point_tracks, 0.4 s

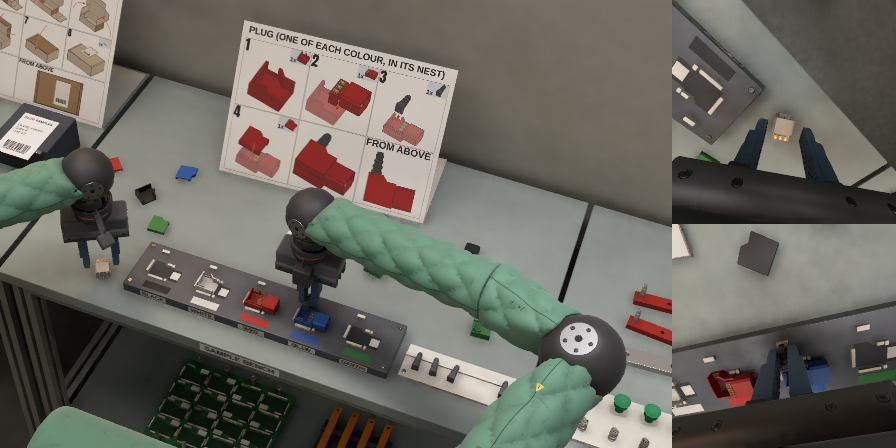R -47 127 1923, -5 68 73, 93 29 -21, 11. L -418 61 1958, -5 68 73, -98 10 -16, 40. Base. Camera 1532, 5 -68 -73
0: (310.1, 250.1, 1.836)
1: (300.0, 293.2, 1.926)
2: (316.3, 298.5, 1.920)
10: (92.4, 210.7, 1.871)
11: (82.9, 259.2, 1.953)
12: (117.1, 255.6, 1.963)
base: (0.000, 0.000, 0.000)

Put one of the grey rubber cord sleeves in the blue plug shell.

0: (309.5, 252.2, 1.839)
1: (302.3, 296.0, 1.929)
2: (312.9, 299.4, 1.924)
